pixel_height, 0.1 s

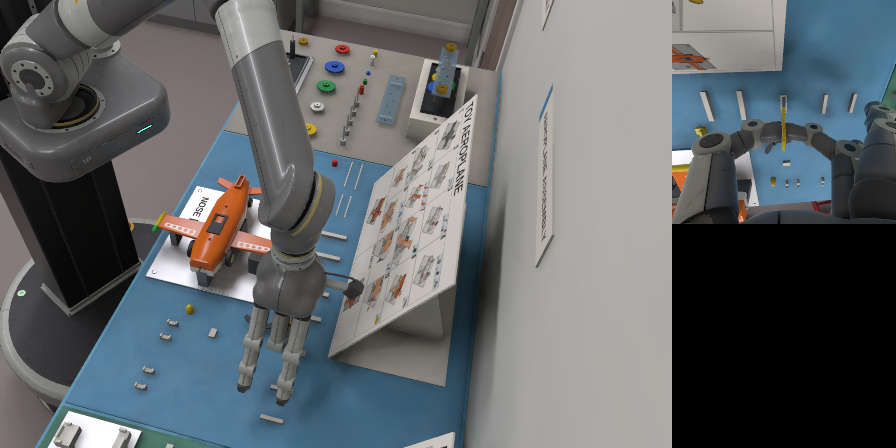R -16 832 512, -2 100 -7, -29 -7 -95, 0, tips 0 -13 157, 30 110 169, 0 9 159, -30 108 170. Base. Camera 887, 5 75 66, 100 -7 0

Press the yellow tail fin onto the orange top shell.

R274301085502522500500t500509494i500492505m500483489r500501499 B500500500
